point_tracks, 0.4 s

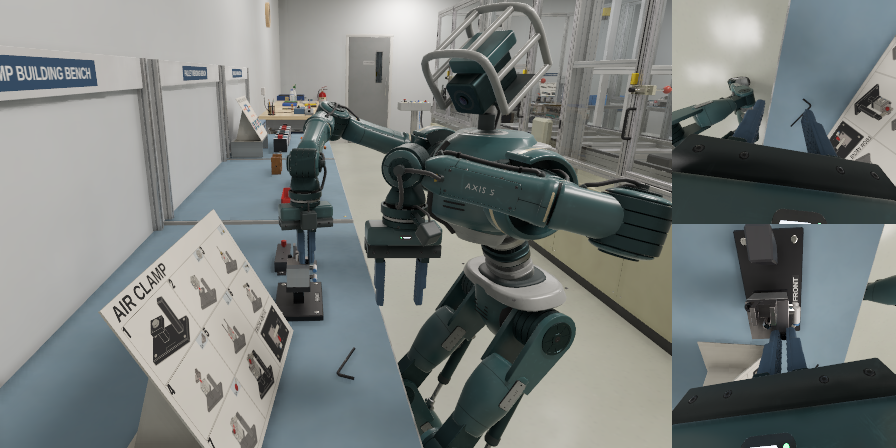R -65 74 1059, 0 96 29, 97 -7 23, 8. L 100 115 763, -1 96 29, -100 0 -5, 50. Base. Camera 517, 0 -95 -30
0: (304.3, 203.7, 1.024)
1: (299.1, 257.0, 1.056)
2: (311.8, 255.8, 1.062)
10: (402.2, 223.0, 0.727)
11: (376.1, 295.5, 0.761)
12: (419.8, 295.1, 0.764)
base: (0.000, 0.000, 0.000)

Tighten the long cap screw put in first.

0: (304.0, 204.2, 1.024)
1: (295.3, 257.8, 1.054)
2: (314.7, 256.1, 1.064)
10: (401.9, 223.0, 0.728)
11: (375.8, 295.5, 0.761)
12: (419.5, 295.1, 0.765)
